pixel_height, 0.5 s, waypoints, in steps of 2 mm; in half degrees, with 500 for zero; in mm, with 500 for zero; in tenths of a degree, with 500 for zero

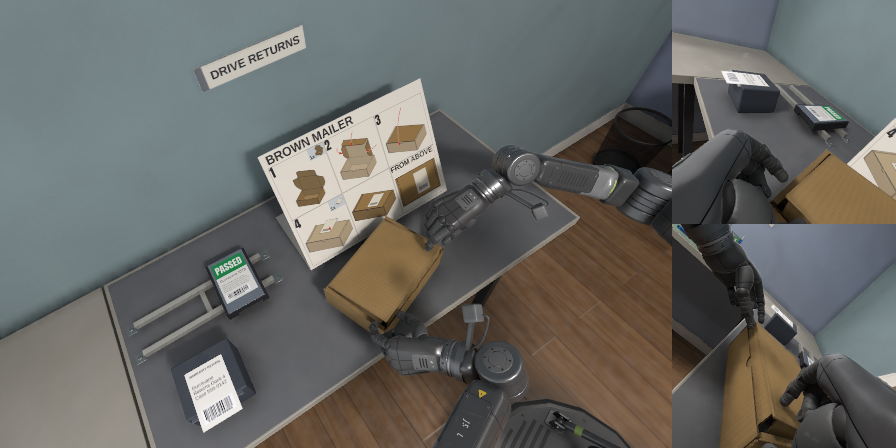R 160 731 438, -39 91 -15, -77 -41 -49, 25, tips 15 19 124, 15 74 125, 7 43 74, -10 41 66, -22 39 60. L 40 727 265, -30 58 76, 94 3 35, 24, tips 15 -20 124, 15 -74 126, 6 -43 74, -9 -41 66, -21 -39 60. Base. Camera 1644, -7 82 56, 100 8 0

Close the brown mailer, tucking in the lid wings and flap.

R439251442499505497503t500498500i500502500m500500500r500500500l500500499 L394328465500500500499t500500500i500500500m500500500r500500500l500500500 B500500500
